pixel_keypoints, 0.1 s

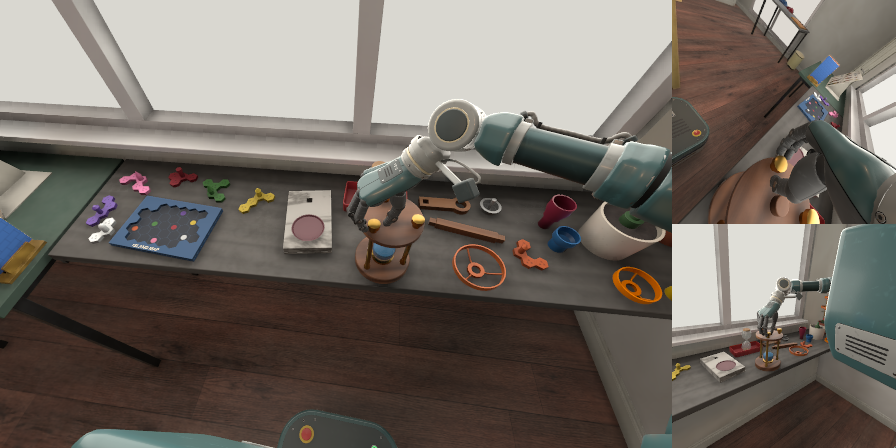R 77 -3 561, 0 60 80, -99 10 -7, 30, tips 15 24 125, 24 69 125, 7 70 126, -10 40 66, -21 39 59. Base. Camera 647, 0 -60 -80

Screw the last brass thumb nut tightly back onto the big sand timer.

R545429500546489510529504490t500500500i500500500m500500500r500500500l500500499 B500500500
